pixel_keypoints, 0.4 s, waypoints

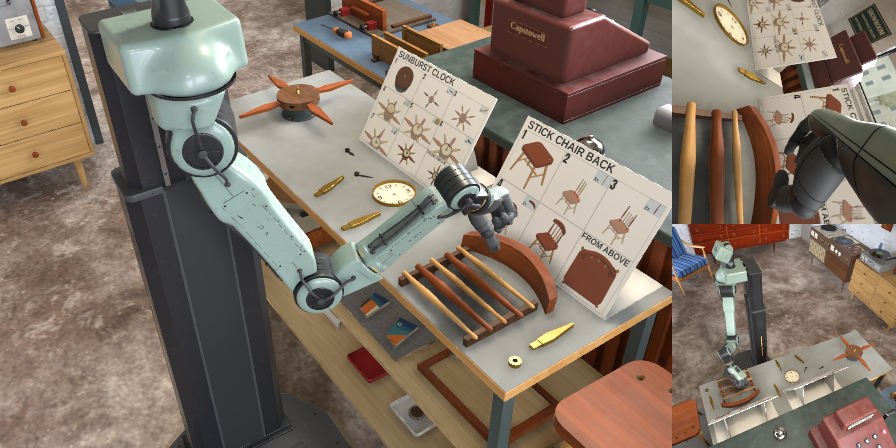R 362 32 1571, 48 76 44, 29 -61 74, 16, tips 22 32 129, 23 81 131, 8 52 90, -13 48 80. Base. Camera 1105, -5 -80 -60

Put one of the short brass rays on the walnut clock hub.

R672539448696596463691583461t499500500i499500499m500500500r500500500 B500500501
